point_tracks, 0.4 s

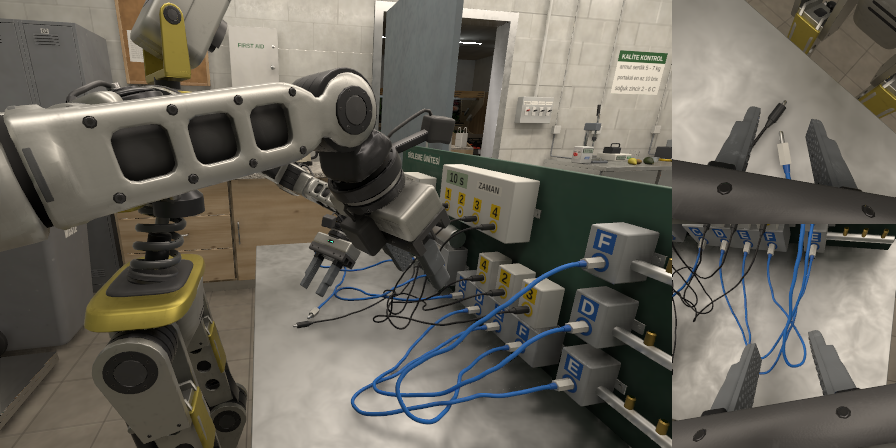R 96 50 396, 49 67 55, 56 25 -79, 45. L -51 141 778, -49 84 -24, -70 -21 68, 44. Base. Camera 445, 1 -96 -29
0: (373.9, 190.4, 0.330)
1: (398.3, 257.0, 0.422)
2: (440.9, 276.9, 0.370)
10: (338.3, 240.2, 0.807)
11: (303.5, 280.9, 0.800)
12: (322.1, 290.3, 0.756)
base: (0.000, 0.000, 0.000)

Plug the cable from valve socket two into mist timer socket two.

0: (359.6, 201.4, 0.288)
1: (386.3, 272.7, 0.382)
2: (434.3, 296.5, 0.332)
10: (339.9, 243.9, 0.797)
11: (304.2, 284.4, 0.794)
12: (321.9, 294.6, 0.748)
